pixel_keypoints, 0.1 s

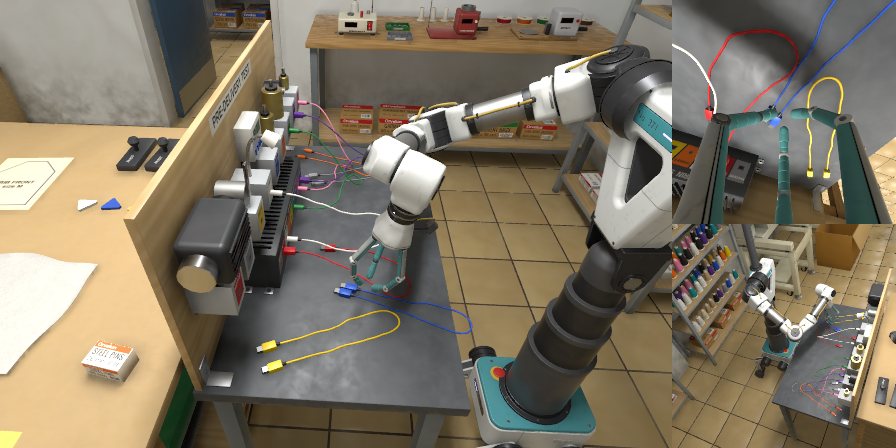R 72 125 902, -25 70 67, -25 62 -74, 24, tips 0 -18 200, 16 9 199, -16 9 199. Base. Camera 740, 1 -77 -64

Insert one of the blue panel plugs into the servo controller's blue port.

R549534503533576505530601500t500500500i500500500m500500500 B500500500
